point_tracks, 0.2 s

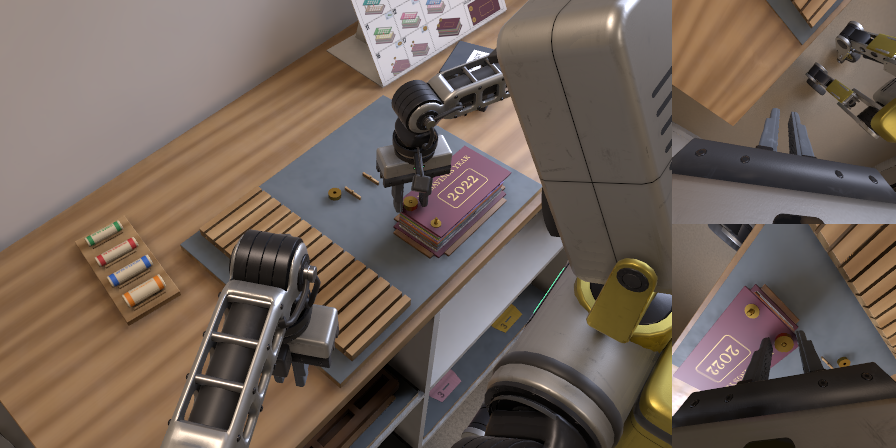R 127 -39 1143, 4 64 77, -97 22 -13, 34. L -52 172 779, 4 64 77, 98 14 -17, 14. Base. Camera 956, -5 -64 -77
0: (413.4, 149.3, 1.051)
1: (424.9, 196.7, 1.147)
2: (394.6, 203.6, 1.140)
10: (278.9, 316.5, 0.686)
11: (304.0, 374.1, 0.776)
12: (275.7, 368.9, 0.782)
base: (0.000, 0.000, 0.000)

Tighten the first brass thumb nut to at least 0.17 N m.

0: (413.5, 149.6, 1.050)
1: (420.6, 191.7, 1.154)
2: (398.8, 208.8, 1.132)
10: (279.0, 316.0, 0.686)
11: (304.0, 373.8, 0.776)
12: (275.6, 368.5, 0.781)
